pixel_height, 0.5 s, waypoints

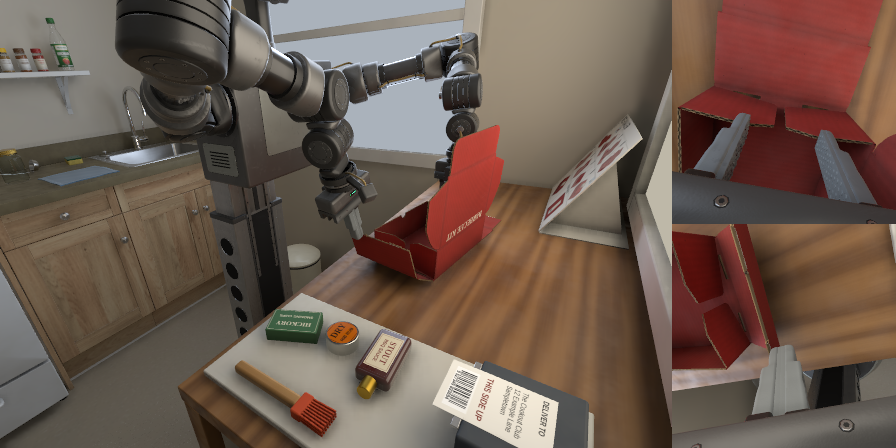R 27 307 627, 22 95 22, -66 31 -68, 0. L 305 347 844, 1 100 0, 70 0 -71, 60. Base. Camera 431, -2 42 91, 100 5 0

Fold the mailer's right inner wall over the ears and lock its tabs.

R364230118510500490566 L454208074501500501501 B500500500
